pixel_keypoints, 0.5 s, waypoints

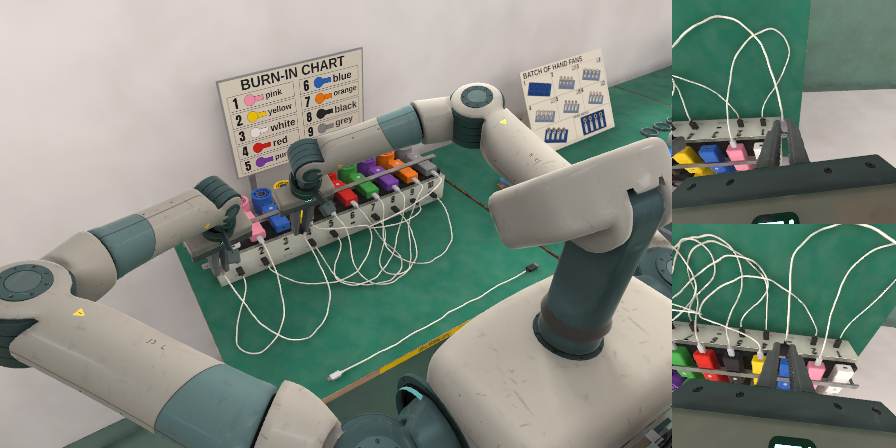R -88 9 1117, -12 52 85, -89 32 -33, 16. L -259 97 1013, -18 54 82, -80 40 -44, 12. Base. Camera 1657, -5 -78 -62

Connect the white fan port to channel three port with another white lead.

R459506561460538553453542557 L368512512370554517379549510 B500500500
